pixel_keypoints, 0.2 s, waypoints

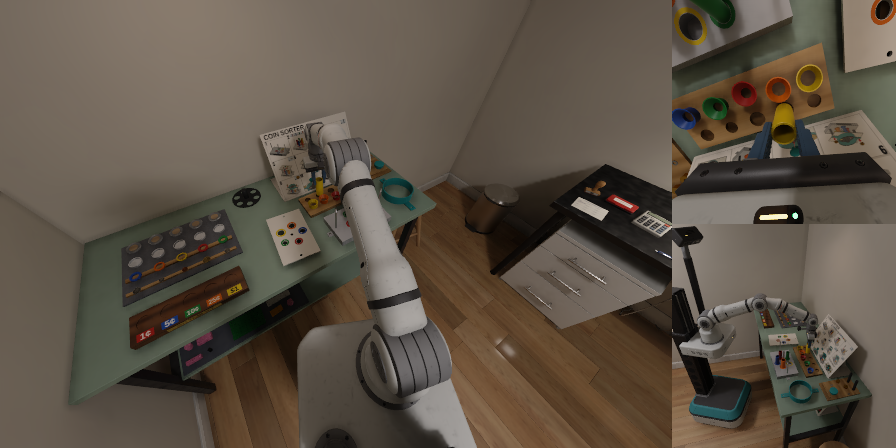R -75 -191 993, 0 63 77, -95 24 -20, 32. Base. Camera 748, 0 -64 -77

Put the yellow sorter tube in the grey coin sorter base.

R488396469493431470484433474
